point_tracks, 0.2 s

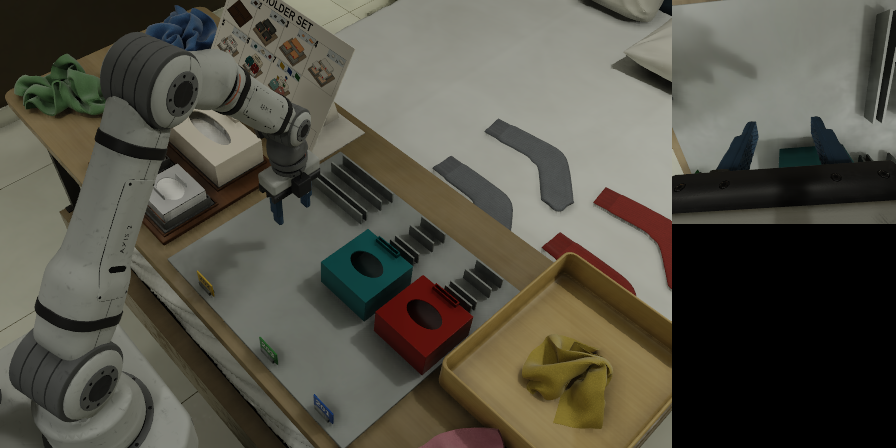R -86 -29 1360, 0 64 77, 75 -51 43, 57. Camera 1145, 0 -65 -76
0: (288.0, 164.6, 1.268)
1: (275.7, 217.9, 1.343)
2: (306.1, 198.2, 1.376)

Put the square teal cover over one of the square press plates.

0: (308.5, 181.0, 1.239)
1: (295.0, 234.7, 1.315)
2: (325.6, 214.2, 1.348)
